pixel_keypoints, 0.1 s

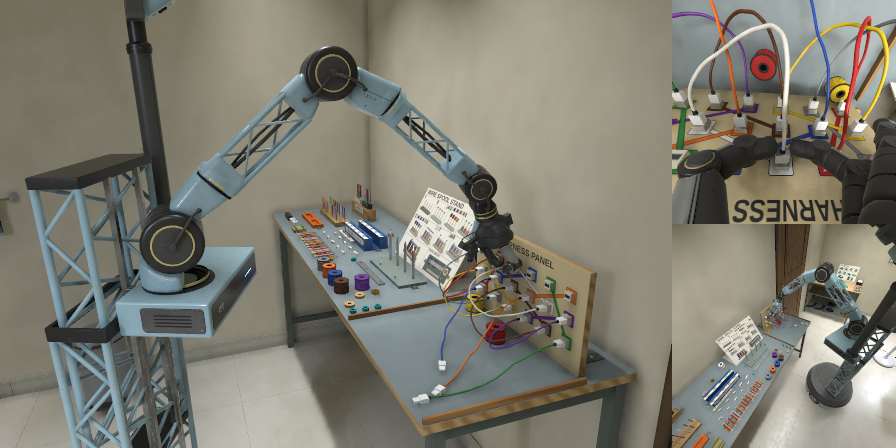R 462 126 1359, 38 82 42, -33 -30 90, 13, tips 0 -20 157, 30 116 164, 0 17 159, -30 115 165. Base. Camera 719, -4 -96 -29

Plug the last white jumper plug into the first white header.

R652505493668564488657553499t500494501i500509493m500508501r500506495
